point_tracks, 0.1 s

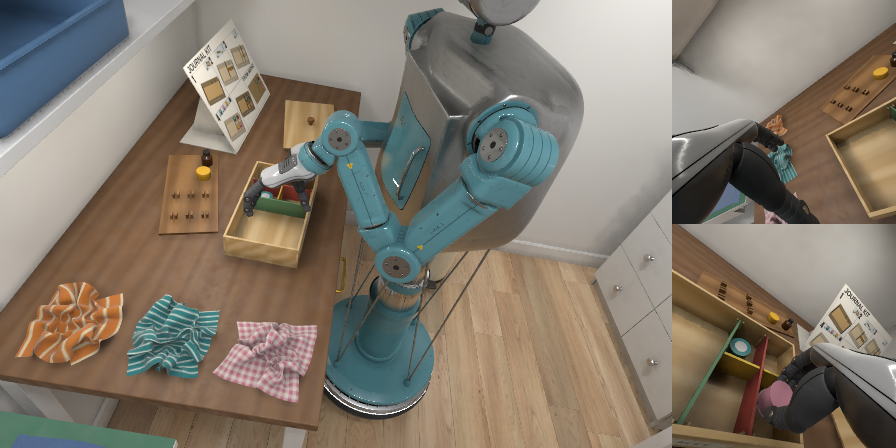R -105 -137 1226, -18 68 71, -86 -47 23, 33, tips 15 23 124, 21 71 125, 4 72 125. L -120 -35 884, -13 70 70, 98 -2 20, 96, tips 15 12 123, 21 -106 124, 4 -106 125. Base. Camera 853, 14 -70 -70
0: (304.3, 141.9, 1.141)
1: (306.5, 179.7, 1.220)
2: (291.3, 171.7, 1.232)
3: (0.015, 0.023, 0.124)
4: (0.021, 0.071, 0.125)
5: (0.004, 0.072, 0.125)
10: (279.9, 159.8, 0.800)
11: (305.4, 205.9, 0.895)
12: (249.6, 206.4, 0.872)
13: (0.015, 0.012, 0.123)
14: (0.021, -0.106, 0.124)
15: (0.004, -0.106, 0.125)
base: (0.000, 0.000, 0.000)

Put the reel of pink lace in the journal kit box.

0: (304.1, 142.7, 1.143)
1: (304.2, 179.3, 1.223)
2: (293.2, 173.5, 1.232)
3: (0.016, 0.031, 0.123)
4: (0.020, 0.066, 0.124)
5: (0.004, 0.069, 0.124)
10: (280.0, 159.8, 0.800)
11: (305.5, 205.9, 0.895)
12: (249.6, 206.4, 0.872)
